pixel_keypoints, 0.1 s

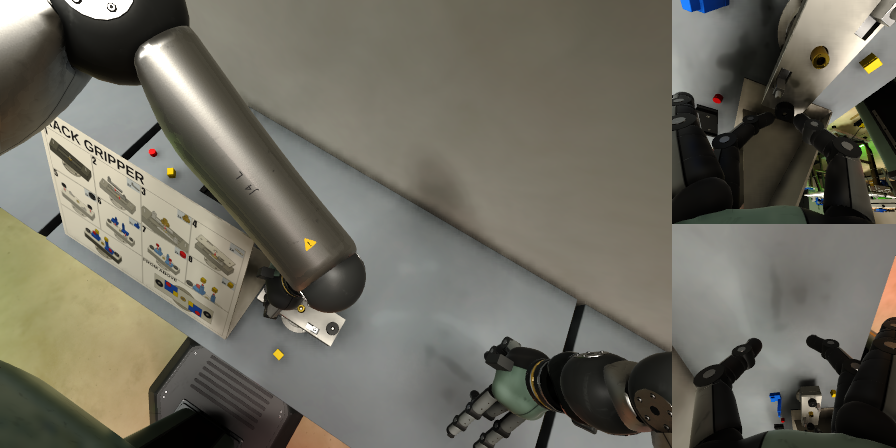R 252 257 552, -11 37 92, -52 77 -37, 52, tips 0 -35 145, 23 103 129, 0 34 147, -23 103 129. L -122 120 623, -43 25 86, -18 92 -36, 22, tips 0 20 145, 23 -98 133, 0 -19 146, -23 -100 131. Base. Camera 1582, 11 -36 -93

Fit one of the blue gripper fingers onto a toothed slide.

R694733501653698499639753502t500500500i500500500m500500500r500500500 L457578492433607492440570495t500503500i500496497m500497500r500498497 B500500500
